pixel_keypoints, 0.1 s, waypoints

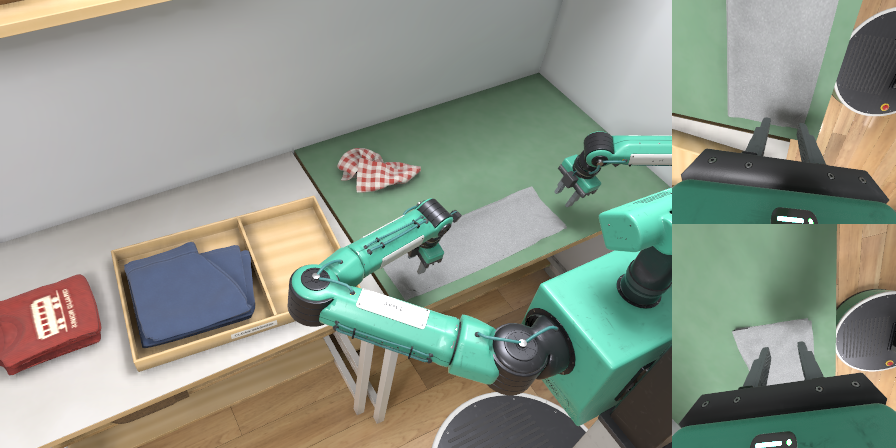R 657 -79 1765, -12 55 83, 44 78 -45, 40. L 212 99 1604, -7 54 84, 43 77 -46, 40. Base. Camera 2166, 3 -64 -76

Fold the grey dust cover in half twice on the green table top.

R745419500720445500732469500 L590523505585570506576547503 B500500500
